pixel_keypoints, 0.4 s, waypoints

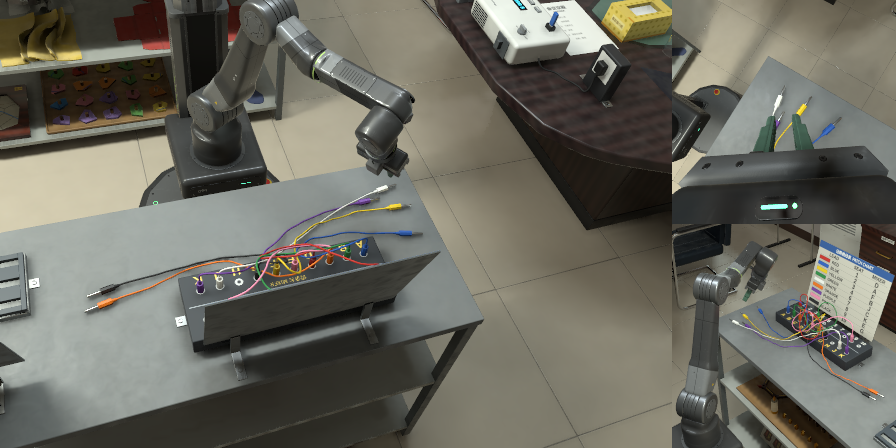R 118 -132 1488, 15 25 96, 82 51 -26, 23. Base. Camera 1232, 12 -60 -79

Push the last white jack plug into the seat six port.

R529397553545405545555421540 B500500500
